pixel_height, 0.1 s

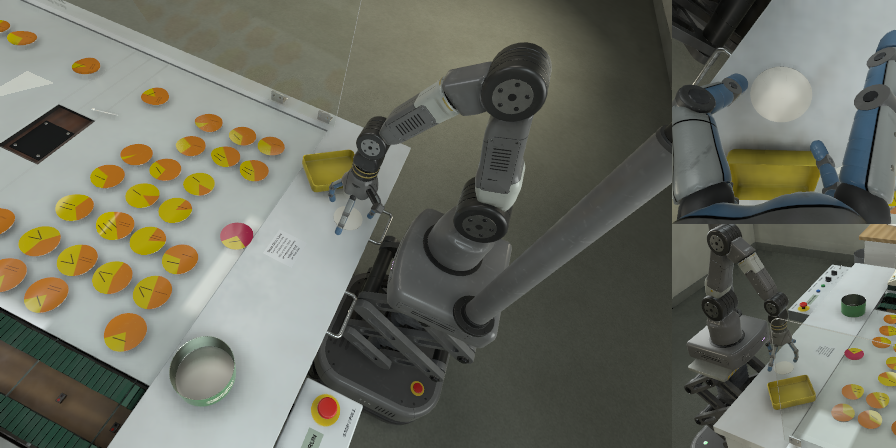R 165 749 586, -2 100 0, -92 -2 39, 86, tips 0 -50 123, 91 0 113, 0 50 123, -96 0 108. Camera 803, 14 81 57, 99 -17 0

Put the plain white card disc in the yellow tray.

R351205053500499497501t500500500i504500496m500500500r499500500
